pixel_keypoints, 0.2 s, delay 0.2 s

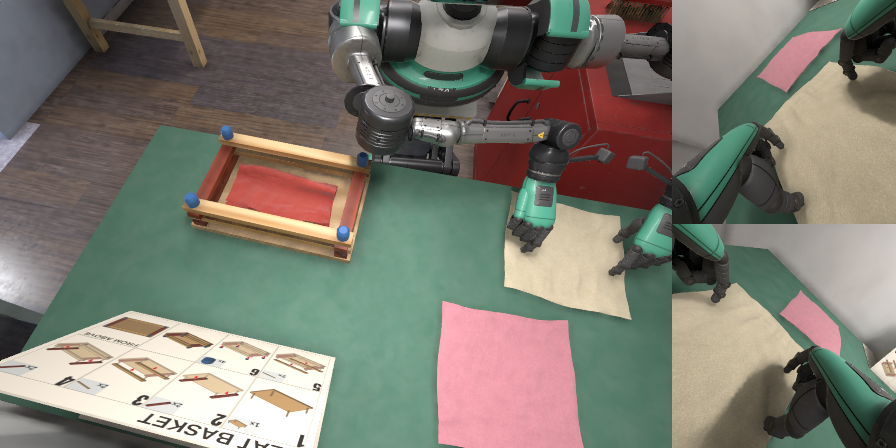R 414 16 779, -2 48 88, -11 87 -48, 47, tips 15 4 124, 15 89 125, 6 44 74, -10 40 66, -21 39 59. L 602 66 753, -1 47 88, 45 -79 43, 47, tips 15 -5 124, 15 -89 125, 7 -44 75, -10 -40 66, -22 -39 59. Base. Camera 1511, 1 -48 -88

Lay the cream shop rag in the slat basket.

R711472514680494512684533512t500500500i500499500m500500500r500500500l500500500 L818510514776527514772569511t500500500i500500500m500500500r500500500l500500499 B500500500
